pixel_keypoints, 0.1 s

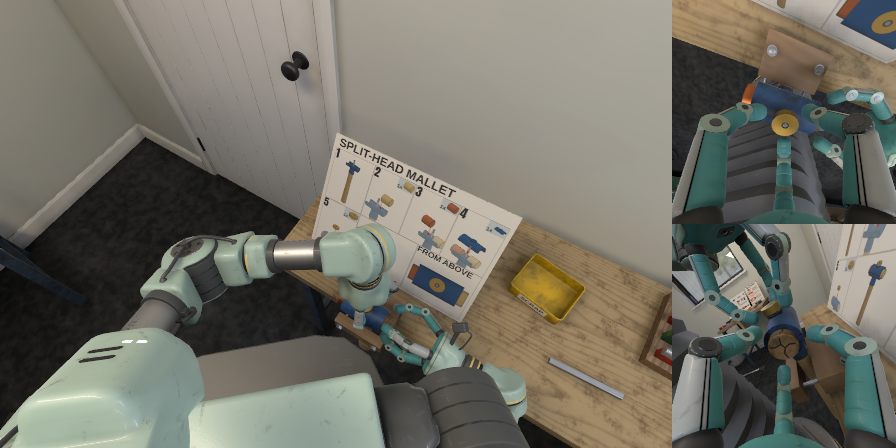R 115 210 852, -84 -45 32, 33 5 94, 58, tips 0 -36 147, 32 19 146, -32 19 146. L 58 160 834, 6 49 87, 96 -28 9, 46, tips 0 31 147, 27 -15 147, -27 -15 147. Base. Camera 964, -6 -49 -87

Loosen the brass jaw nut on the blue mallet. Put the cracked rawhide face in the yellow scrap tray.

R606698502550654507556645498t500506500i496498500m504498500 L527585503541611502514624503t500495500i495503500m505503500 B500500500
